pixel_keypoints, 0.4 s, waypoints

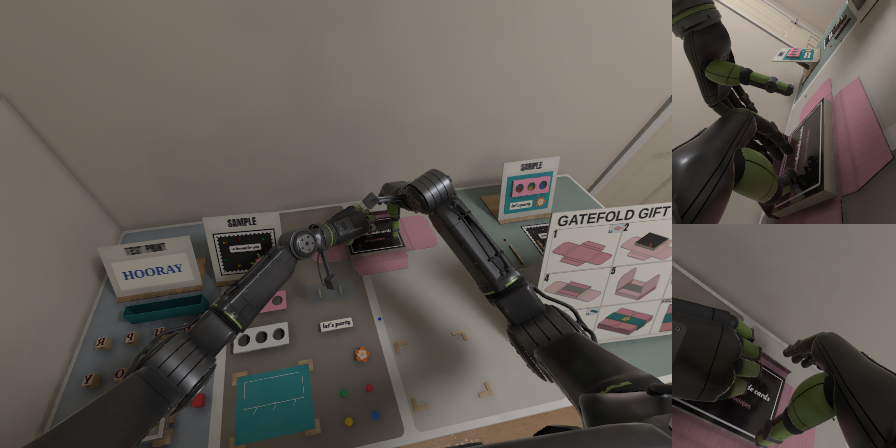R 133 -19 731, -1 61 79, -17 -78 60, 95, tips 15 -8 124, 21 102 125, 4 102 125, -13 102 122, -28 102 104. L 70 23 761, 29 12 95, -83 53 18, 17, tips 13 -33 122, 21 -64 125, 4 -65 125, -12 -65 121, -27 -67 109. Base. Head -7 49. Camera 1424, 0 -65 -76

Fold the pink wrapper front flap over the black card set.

R564456464559529491547466476t500500500i500499500m500501500r500500500l500499501 L514514521513532521535512515t514534503i500500500m500500500r500500500l500499500 B501500500
